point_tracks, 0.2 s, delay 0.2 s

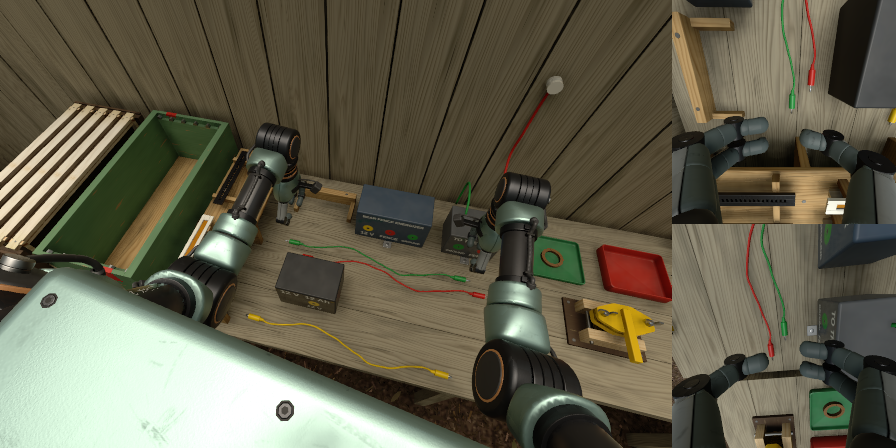R 326 75 770, 0 54 84, 28 -81 52, 30, tips 0 -24 130, 12 23 131, -12 23 131. L -113 -33 839, 0 54 84, -28 81 -52, 30, tips 0 24 129, 12 -23 131, -12 -23 131. Base. Camera 828, 0 -54 -84
0: (493.2, 227.7, 0.669)
1: (471.7, 263.5, 0.757)
2: (473.0, 245.6, 0.782)
3: (0.000, -0.024, 0.130)
4: (0.012, 0.023, 0.131)
5: (-0.012, 0.023, 0.131)
10: (285.3, 180.0, 0.738)
11: (288.0, 218.0, 0.826)
12: (294.7, 202.9, 0.852)
13: (0.000, 0.024, 0.129)
14: (0.012, -0.023, 0.131)
15: (-0.012, -0.023, 0.131)
base: (0.000, 0.000, 0.000)

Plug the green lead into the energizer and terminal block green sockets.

0: (486.1, 236.8, 0.700)
1: (466.2, 270.3, 0.788)
2: (467.6, 252.7, 0.814)
10: (287.2, 190.4, 0.769)
11: (289.7, 225.9, 0.857)
12: (296.1, 211.2, 0.882)
